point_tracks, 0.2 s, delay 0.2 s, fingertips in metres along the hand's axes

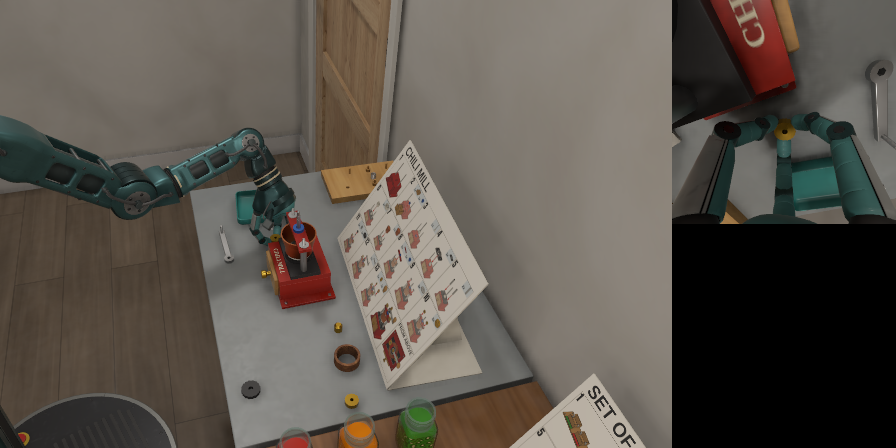R -139 31 1462, -3 75 66, -83 -39 40, 20, tips 0 -17 152, 16 9 152, -16 9 152. Base. Camera 1025, 3 -74 -67
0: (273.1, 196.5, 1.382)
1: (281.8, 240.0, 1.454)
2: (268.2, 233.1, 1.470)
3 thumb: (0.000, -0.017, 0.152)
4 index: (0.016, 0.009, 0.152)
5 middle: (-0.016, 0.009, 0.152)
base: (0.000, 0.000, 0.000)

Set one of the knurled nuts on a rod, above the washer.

0: (278.5, 172.9, 1.346)
1: (285.8, 217.6, 1.420)
2: (276.8, 213.5, 1.430)
3 thumb: (0.000, -0.006, 0.147)
4 index: (0.002, 0.001, 0.145)
5 middle: (-0.004, 0.002, 0.145)
